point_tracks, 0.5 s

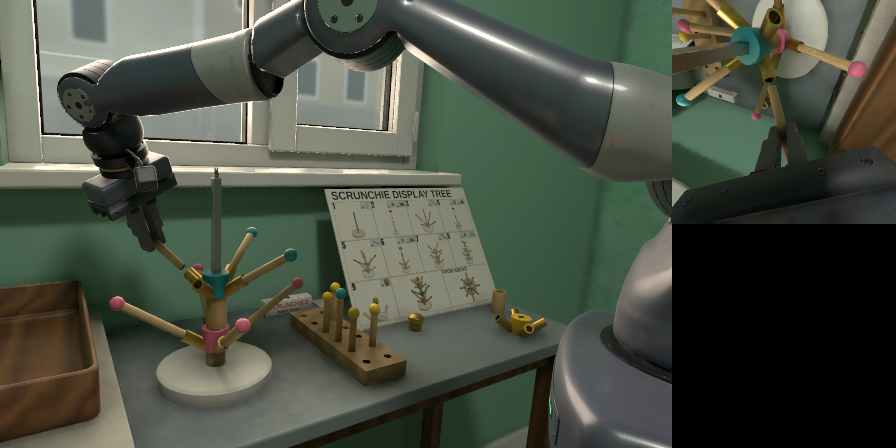R -279 24 677, 6 82 57, -53 51 -68, 11. Camera 357, 5 -98 -17
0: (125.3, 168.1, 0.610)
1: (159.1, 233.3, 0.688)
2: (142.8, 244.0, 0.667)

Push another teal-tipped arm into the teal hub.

0: (138.6, 179.8, 0.608)
1: (168.3, 245.7, 0.682)
2: (157.8, 252.9, 0.669)
